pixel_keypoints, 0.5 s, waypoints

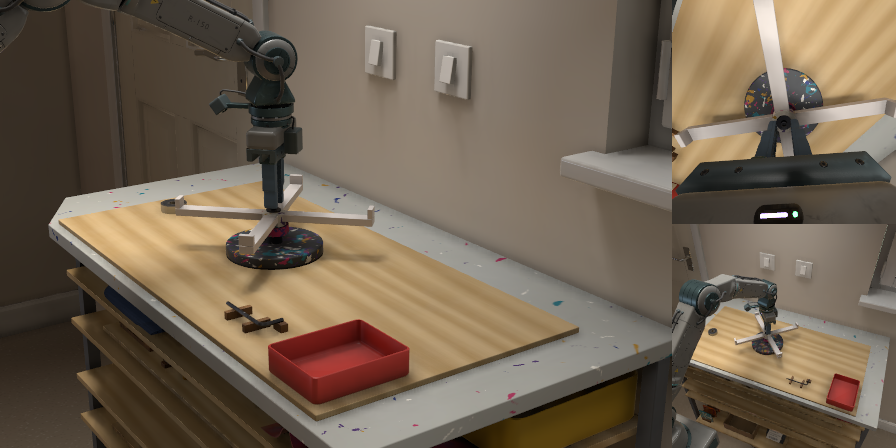R -98 -41 1653, 1 94 33, 26 -32 91, 19. Camera 599, -1 -95 -33

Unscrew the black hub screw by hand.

R435349500425461509449459490
